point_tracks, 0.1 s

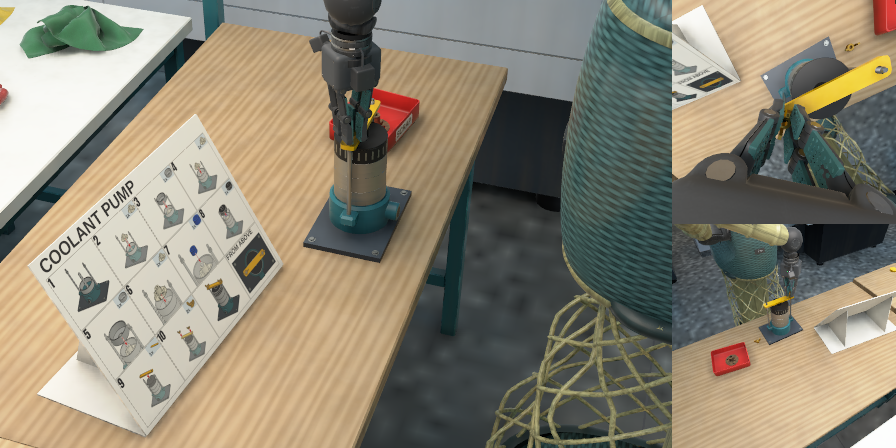R 23 -158 1670, -1 79 62, 89 -28 36, 12. Camera 1131, 0 -79 -61
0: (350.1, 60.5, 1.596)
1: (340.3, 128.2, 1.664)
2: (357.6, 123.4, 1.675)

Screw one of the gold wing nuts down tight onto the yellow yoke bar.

0: (350.0, 63.3, 1.599)
1: (343.4, 129.7, 1.670)
2: (354.4, 127.0, 1.676)
